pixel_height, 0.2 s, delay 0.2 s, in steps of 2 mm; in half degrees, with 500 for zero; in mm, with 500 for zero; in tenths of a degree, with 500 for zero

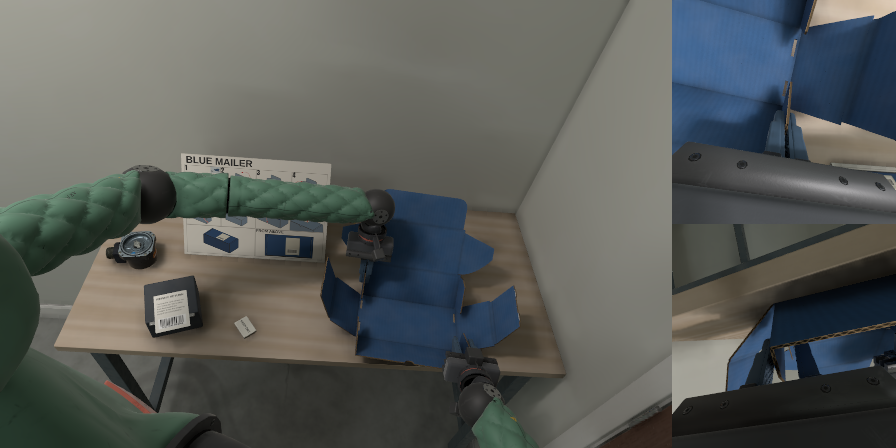R 367 975 504, 12 47 87, -99 0 13, 25. L 138 964 678, -4 96 -28, -99 0 13, 2. Base. Camera 1882, 5 75 66, 100 -7 0

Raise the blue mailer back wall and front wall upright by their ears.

R460338449499500500492 L363276459501500500498 B500500500
